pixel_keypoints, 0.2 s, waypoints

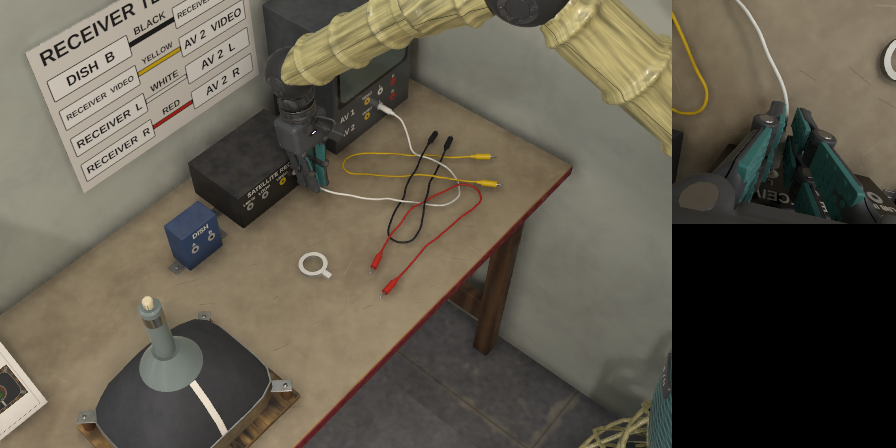R -44 -87 1454, 14 71 69, -68 57 -45, 10. Base. Camera 1119, -3 -64 -77

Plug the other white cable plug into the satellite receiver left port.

R464352501478423499471432502 B500500500
